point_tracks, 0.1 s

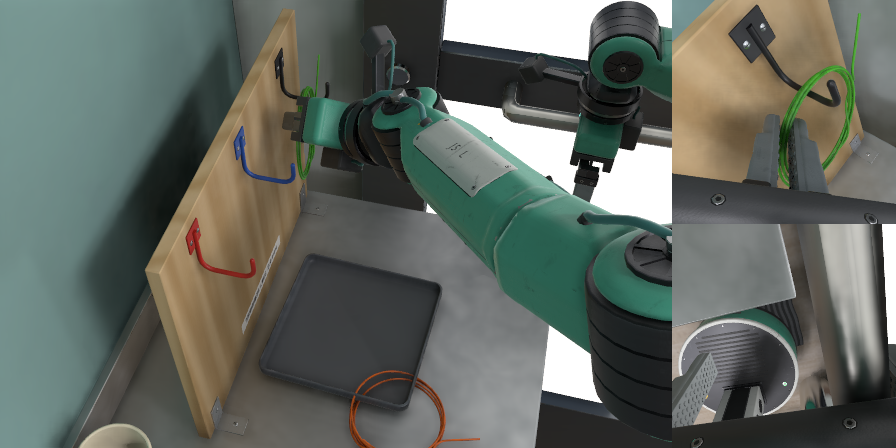R 311 -55 1024, 2 66 75, 33 -72 62, 110. L -43 -117 940, -58 -16 80, 79 9 60, 8. Camera 1728, -2 -65 -76
0: (603.8, 106.9, 0.934)
1: (574.5, 216.4, 0.984)
2: (588.9, 145.8, 1.064)
10: (360.8, 128.7, 0.845)
11: (307.7, 123.8, 0.949)
12: (287.6, 119.7, 0.932)

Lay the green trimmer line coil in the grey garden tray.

0: (603.7, 107.0, 0.934)
1: (574.5, 216.5, 0.984)
2: (588.8, 145.9, 1.064)
10: (360.9, 128.9, 0.845)
11: (304.8, 123.2, 0.946)
12: (290.6, 120.4, 0.934)
